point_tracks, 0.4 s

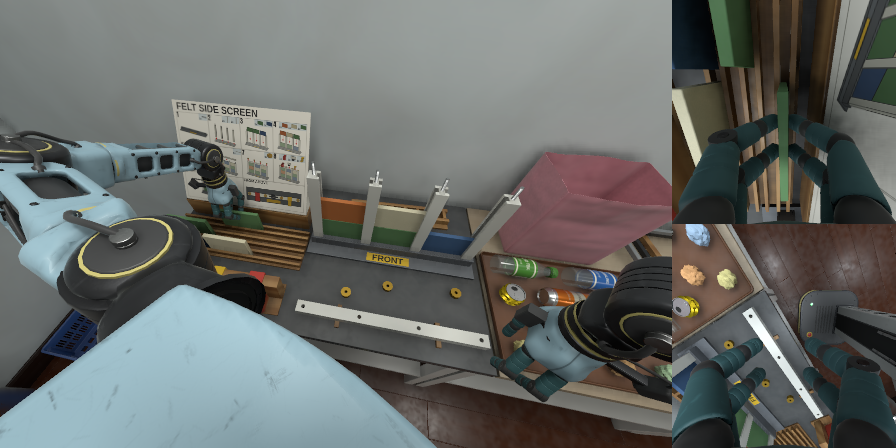R 287 207 378, 0 61 79, -65 61 -46, 42, tips 18 -29 131, 19 29 131, -19 29 131, -19 -29 131. L -326 -34 755, 0 61 79, 18 -78 60, 5, tips 19 10 130, 19 -11 130, -19 -11 130, -19 11 130. Base. Head 41 52. Camera 664, 0 -61 -79
0: (575.2, 334.8, 0.283)
1: (520.7, 336.7, 0.392)
2: (509.2, 370.4, 0.363)
3: (0.018, -0.029, 0.131)
4: (0.019, 0.029, 0.131)
5: (-0.019, 0.029, 0.131)
6: (-0.019, -0.029, 0.131)
10: (218.0, 184.4, 0.660)
11: (234.3, 209.3, 0.762)
12: (230.8, 215.2, 0.747)
13: (0.019, 0.010, 0.130)
14: (0.019, -0.011, 0.130)
15: (-0.019, -0.011, 0.130)
16: (-0.019, 0.011, 0.130)
base: (0.000, 0.000, 0.000)
head: (0.707, 0.913)

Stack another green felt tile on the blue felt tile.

0: (575.5, 335.2, 0.283)
1: (520.9, 336.9, 0.392)
2: (509.3, 370.7, 0.363)
6: (-0.019, -0.030, 0.131)
10: (204.9, 157.5, 0.585)
11: (224.6, 189.7, 0.686)
12: (221.3, 194.6, 0.674)
13: (0.019, 0.003, 0.128)
14: (0.019, -0.001, 0.125)
15: (-0.019, -0.001, 0.126)
16: (-0.019, 0.001, 0.125)
